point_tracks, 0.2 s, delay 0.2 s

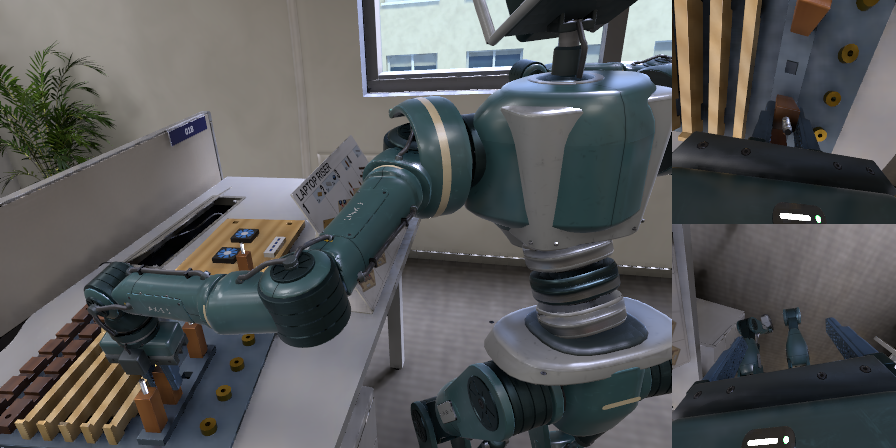R 423 -125 1100, 9 90 43, 97 -17 16, 110. L -278 255 781, 11 79 60, 99 -2 -16, 25. Base. Camera 605, -9 -90 -43
0: (523.4, 116.4, 1.048)
1: (493.1, 172.8, 1.089)
2: (544.7, 164.1, 1.110)
10: (138.0, 331.2, 0.708)
11: (177.5, 379.9, 0.777)
12: (151.7, 378.9, 0.784)
base: (0.000, 0.000, 0.000)

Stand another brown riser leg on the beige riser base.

10: (129.8, 306.4, 0.690)
11: (168.0, 358.6, 0.759)
12: (147.5, 358.0, 0.764)
